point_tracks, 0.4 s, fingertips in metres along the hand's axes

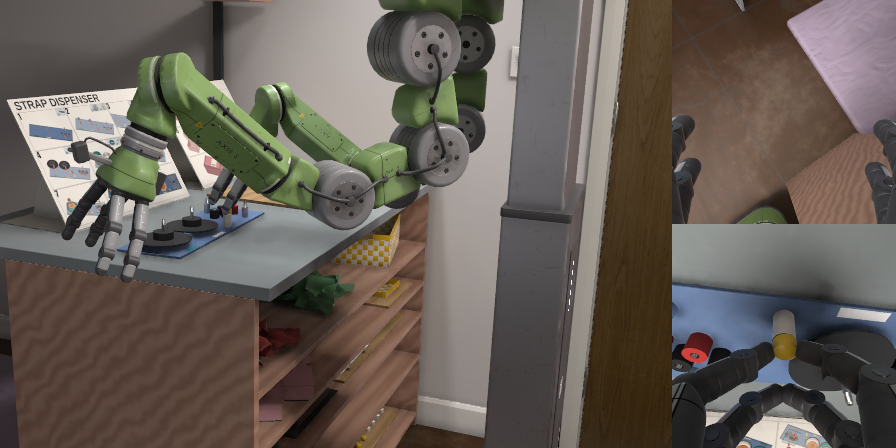R -250 -46 1760, -49 83 28, -14 24 -96, 13, tips 18 -13 146, 18 16 146, -18 4 146, -18 -7 146. L -331 38 1115, -41 91 5, -56 -29 78, 126, tips 18 74 147, 18 -74 147, -18 -74 147, -18 74 147. Base. Camera 449, 3 -97 -24
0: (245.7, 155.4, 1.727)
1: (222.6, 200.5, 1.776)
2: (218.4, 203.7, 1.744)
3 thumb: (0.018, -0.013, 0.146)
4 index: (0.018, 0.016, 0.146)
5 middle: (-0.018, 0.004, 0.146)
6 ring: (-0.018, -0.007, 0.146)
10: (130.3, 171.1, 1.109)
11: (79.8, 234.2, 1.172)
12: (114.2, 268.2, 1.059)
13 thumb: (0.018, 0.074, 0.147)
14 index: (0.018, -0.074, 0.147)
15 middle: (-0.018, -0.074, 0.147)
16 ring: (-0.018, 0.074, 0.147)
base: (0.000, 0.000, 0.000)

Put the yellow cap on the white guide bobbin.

0: (245.7, 155.3, 1.727)
1: (223.0, 200.1, 1.778)
2: (218.2, 203.7, 1.742)
3 thumb: (0.018, -0.016, 0.146)
4 index: (0.018, 0.018, 0.146)
5 middle: (-0.018, 0.007, 0.147)
6 ring: (-0.018, -0.010, 0.146)
10: (130.3, 171.1, 1.109)
11: (79.8, 234.2, 1.172)
12: (114.2, 268.1, 1.059)
